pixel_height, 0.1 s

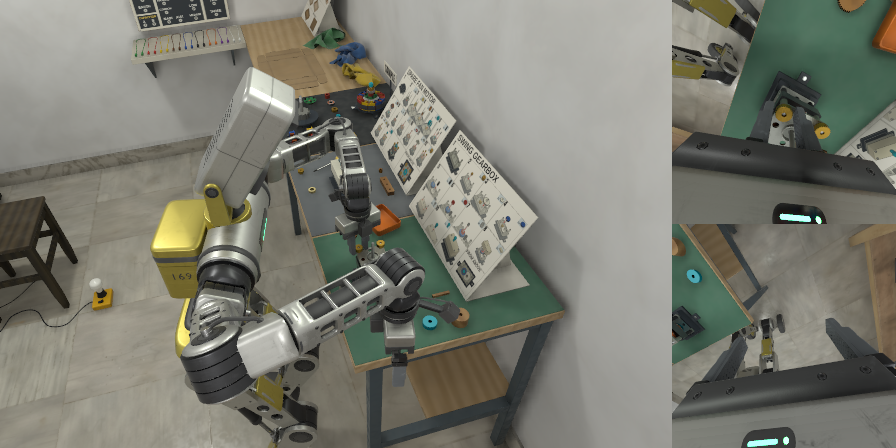R 69 763 497, 0 100 0, 0 0 -100, 110. L 15 929 931, 0 100 0, 87 0 50, 29. Base. Camera 1055, -3 67 74, 100 5 0

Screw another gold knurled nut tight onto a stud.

R394349292 L358246126500452500500 B500500500
